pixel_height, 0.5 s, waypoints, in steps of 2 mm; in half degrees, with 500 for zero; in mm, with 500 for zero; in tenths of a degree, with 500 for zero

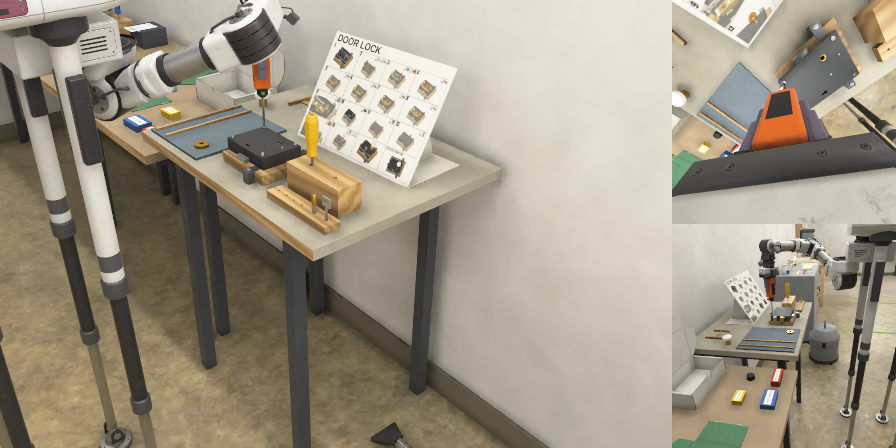R -190 593 1745, -1 100 0, 17 0 -99, 42. Base. Camera 1691, 0 51 86, 100 0 0

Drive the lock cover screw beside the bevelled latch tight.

R240066560500500501490 B500500500
